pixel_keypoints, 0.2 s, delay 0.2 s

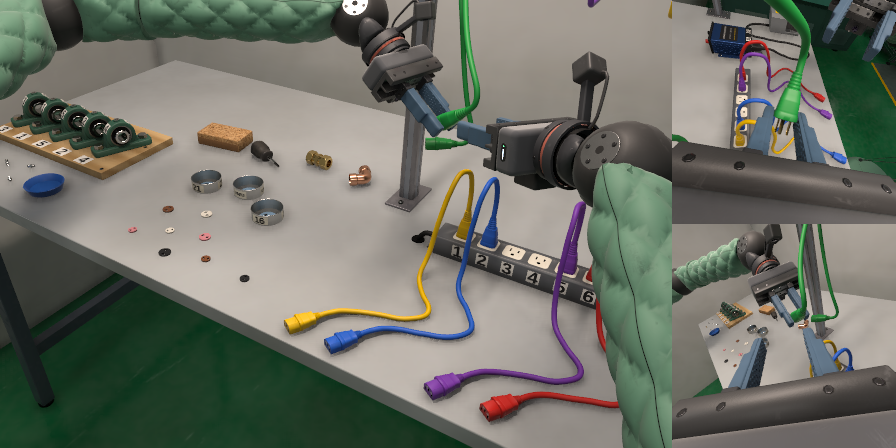R 181 -115 722, -39 -32 86, 92 -14 37, 46. L 150 -143 851, 56 81 -20, -72 35 -60, 25. Camera 606, 1 -83 -56

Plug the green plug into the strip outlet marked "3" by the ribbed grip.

R708382556617353539659339540 L560244490594341481605337460
